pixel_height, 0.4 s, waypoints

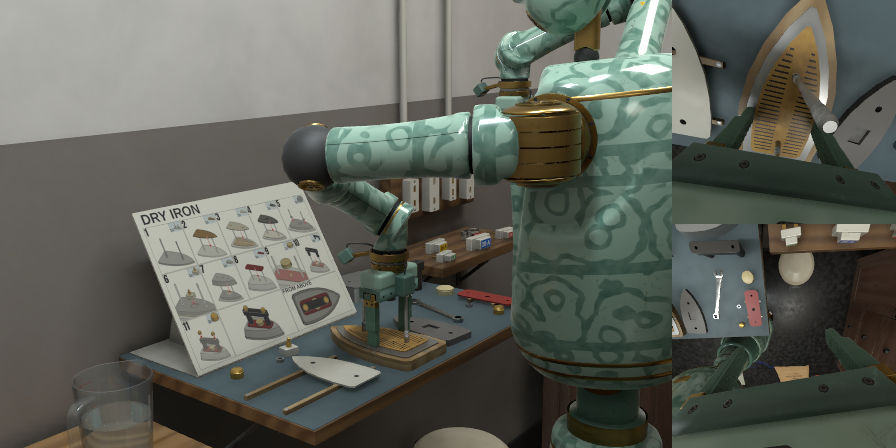R 377 219 1745, 0 100 0, 50 0 87, 110. L 82 490 1379, -1 100 0, 65 1 76, 80. Base. Camera 525, -1 21 98, 100 3 0

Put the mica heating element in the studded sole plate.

R512151307500500500500 L388333033499501500513 B500500500
